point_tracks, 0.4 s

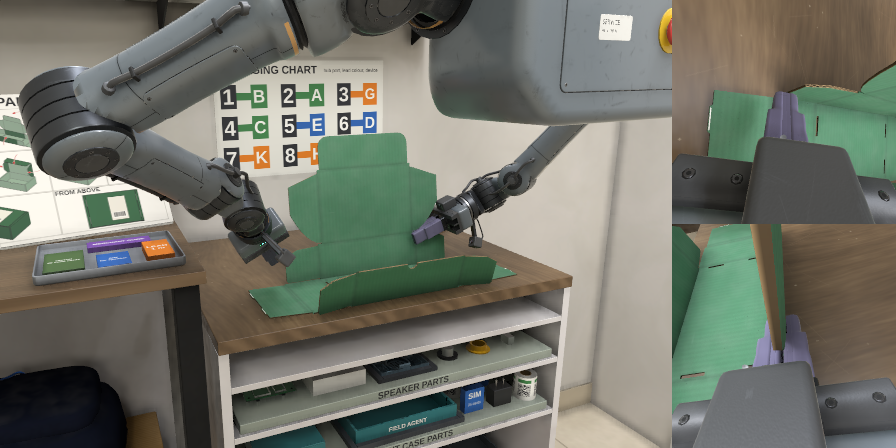R 181 27 1275, -85 46 -25, -39 -23 89, 6. L -127 64 1106, 13 45 88, 83 -54 15, 0. Base. Camera 414, -1 -97 -25
0: (457.4, 210.9, 1.306)
1: (418.2, 236.3, 1.263)
2: (412.1, 233.4, 1.287)
10: (254.3, 228.6, 1.000)
11: (274.5, 252.8, 1.108)
12: (265.8, 258.3, 1.105)
base: (0.000, 0.000, 0.000)

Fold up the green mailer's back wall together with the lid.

0: (460.5, 212.3, 1.302)
1: (419.4, 237.5, 1.267)
2: (414.9, 234.3, 1.284)
10: (255.7, 230.6, 1.013)
11: (273.4, 253.5, 1.122)
12: (265.0, 259.5, 1.118)
